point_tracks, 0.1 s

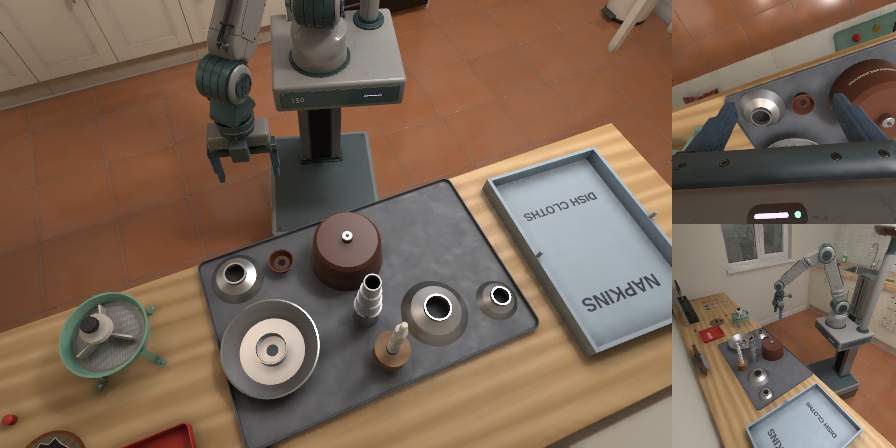R -177 -104 875, 1 57 82, 99 -11 6, 99. Camera 929, 0 -48 -88
0: (236.0, 127.2, 0.776)
1: (218.4, 174.7, 0.871)
2: (277.3, 168.7, 0.878)

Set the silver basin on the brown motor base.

0: (238.3, 152.7, 0.769)
1: (220.1, 200.0, 0.861)
2: (279.7, 193.4, 0.869)
